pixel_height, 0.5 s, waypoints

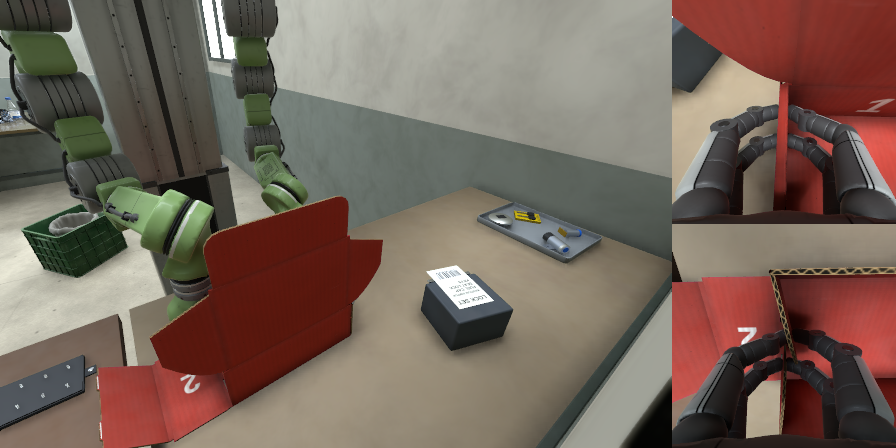R -196 453 341, 1 100 0, 80 -1 60, 0, tips 18 2 143, 18 15 144, -18 6 141, -18 -7 141. L 10 442 438, 45 69 -57, -80 3 -60, 2, tips 18 8 143, 18 -10 143, -18 -10 141, -18 9 141. Base. Camera 488, 0 50 87, 100 -1 0

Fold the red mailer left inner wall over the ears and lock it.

R216355030500500500500t500514491i500482493m500485492r500515492 L337311040491497491498t500494498i500513496m500501501r500507504 B500500500
